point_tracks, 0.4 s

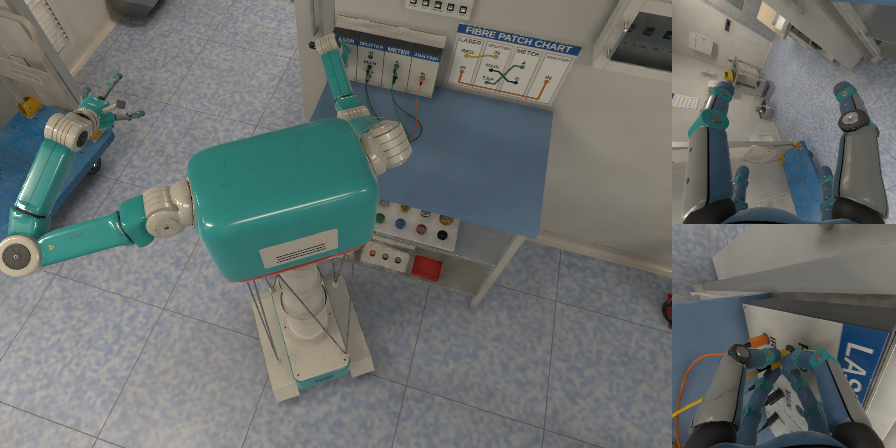R 24 -616 1765, 23 -19 96, 85 -43 -29, 6, tips 0 -14 120, 5 0 116, 0 6 117, -14 0 121. L -582 -320 1261, 11 -53 84, 91 38 12, 126, tips 0 73 123, 73 0 123, 0 -73 123, -73 0 123. Base. Camera 1364, -1 -49 -87
0: (333.9, 50.2, 1.650)
1: (338.4, 57.2, 1.769)
2: (344.6, 53.4, 1.761)
3: (0.000, -0.014, 0.120)
4: (0.005, 0.000, 0.116)
5: (0.000, 0.006, 0.117)
6: (-0.014, 0.000, 0.121)
10: (88.6, 117.1, 1.160)
11: (140.1, 112.6, 1.270)
12: (86.0, 89.5, 1.252)
13: (0.000, 0.073, 0.123)
14: (0.073, 0.000, 0.123)
15: (0.000, -0.073, 0.123)
16: (-0.073, 0.000, 0.123)
base: (0.000, 0.000, 0.000)

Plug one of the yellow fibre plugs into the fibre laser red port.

0: (334.6, 50.5, 1.657)
1: (340.2, 55.4, 1.774)
2: (344.8, 52.5, 1.767)
3: (0.000, 0.005, 0.107)
4: (-0.012, 0.000, 0.102)
5: (0.000, -0.013, 0.101)
6: (0.016, 0.001, 0.098)
10: (88.7, 116.9, 1.161)
11: (140.2, 112.5, 1.270)
12: (86.1, 89.3, 1.252)
